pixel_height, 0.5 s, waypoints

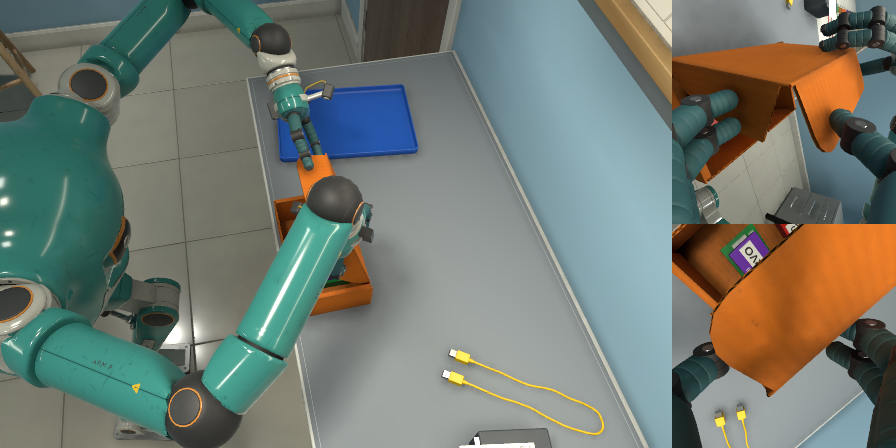R 34 822 511, 12 94 32, 34 -34 88, 66, tips 0 -42 145, 12 41 147, -12 40 147. L -33 810 673, 32 49 -81, -14 -82 -56, 68, tips 0 43 145, 12 -42 146, -12 -41 146. Base. Camera 991, 1 83 56, 100 -1 0

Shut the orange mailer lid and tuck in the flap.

R328256142515490475498t500502500i500499499 L293179146520522472497t500498500i500501500m500501500 B500500500
